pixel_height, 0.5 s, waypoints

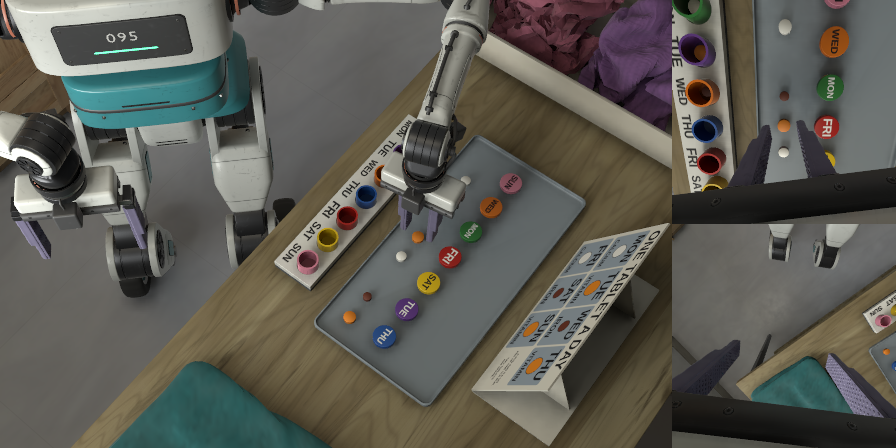R -387 1279 677, 0 100 0, 99 0 11, 128. L 98 1517 825, 0 100 0, 87 0 -49, 38. Base. Camera 1562, -3 88 48, 100 3 0

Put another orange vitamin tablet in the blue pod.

R093242282 L417233020500500500500 B500500500
